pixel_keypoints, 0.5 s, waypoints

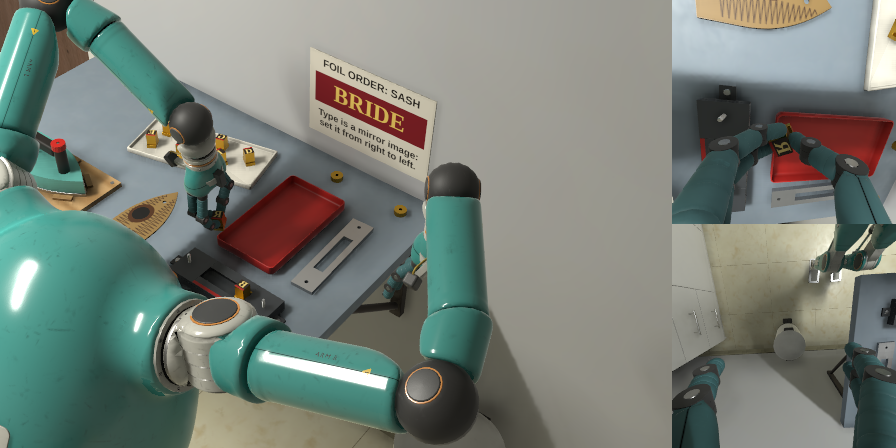R 145 126 1313, -3 73 68, -80 -43 43, 126, tips 0 -75 146, 12 74 147, -12 74 147. L -224 -20 1644, 7 62 78, 53 -68 50, 7, tips 0 13 144, 12 -5 143, -12 -17 146. Base. Camera 1207, 3 -73 -68

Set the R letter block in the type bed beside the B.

R605540500638660500556591500 L379495448397551450388559455t500492496i500502499m500515495 B500500500
